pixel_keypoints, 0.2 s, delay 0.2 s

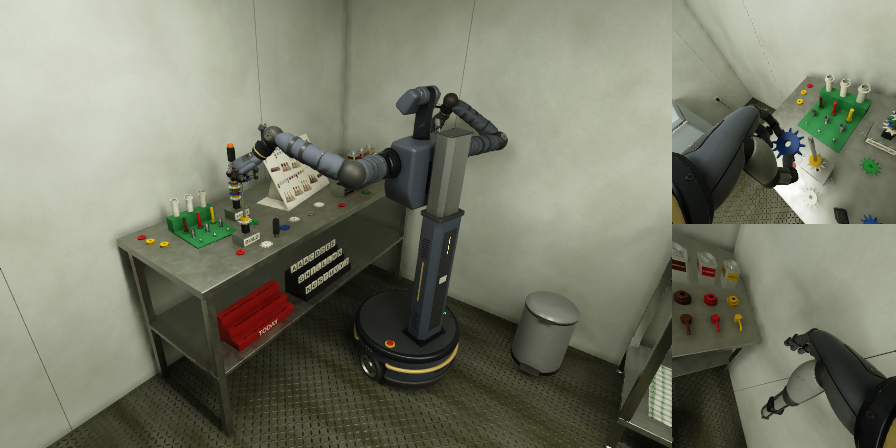R 534 -480 2109, -2 89 46, -11 -46 88, 96, tips 15 -12 123, 21 106 124, 4 106 125, -13 107 122, -28 104 102. L -343 -158 1457, -14 70 70, 93 -15 33, 20, tips 18 -23 107, 17 -70 107, 6 -45 63, -11 -43 56, -22 -42 51. Base. Camera 1613, 2 -89 -46

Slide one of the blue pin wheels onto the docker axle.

R601331500t500500500 L406399500411438498404439501t499495498i501505498m500500501r500500500l501500500 B500500500
